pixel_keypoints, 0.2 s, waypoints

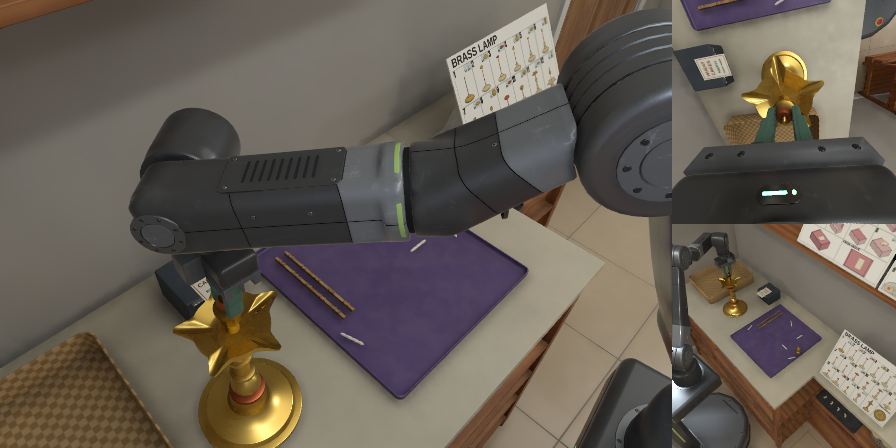R -136 93 653, -1 69 72, 64 56 -53, 22. Base. Camera 835, 1 -69 -72

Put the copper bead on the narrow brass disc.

R376514501378588508404634493
